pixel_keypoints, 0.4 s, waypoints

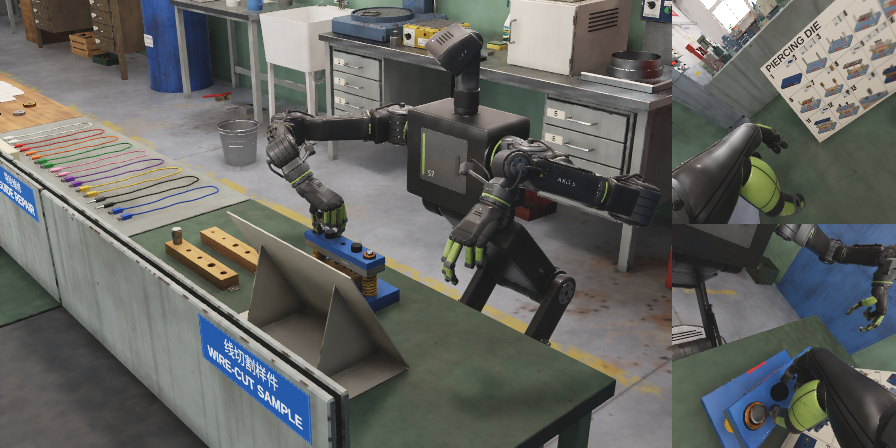R -17 17 1924, 4 91 41, 90 14 -41, 20, tips 15 22 124, 15 71 125, 6 44 74, -10 40 66, -22 39 60. L 258 91 1578, 3 91 41, 77 -28 57, 68, tips 15 -5 124, 24 -88 126, 6 -89 125, -10 -40 66, -21 -39 59. Base. Camera 939, -3 -91 -41

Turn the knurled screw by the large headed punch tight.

R491440500486508498498509503t500500500i500499500m500500500r500500500l500500500 L630484500642557499614577501t500501500i500499500m500500500r500500500l500500500 B500500500
